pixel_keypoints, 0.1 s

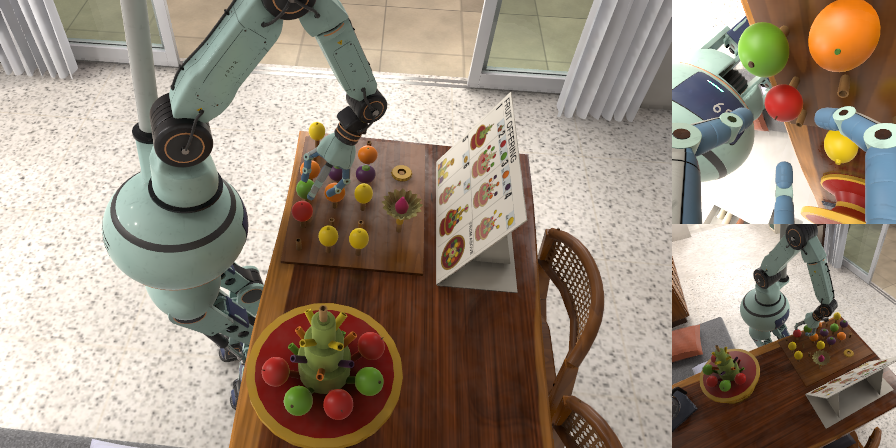R -48 -89 1487, -46 73 50, 64 67 -39, 64, tips 0 -40 147, 34 20 146, -35 20 147. Base. Camera 1997, 1 -64 -77

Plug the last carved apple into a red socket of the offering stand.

R501388503468428505490464503t500500500i500500500m499500500 B500500500
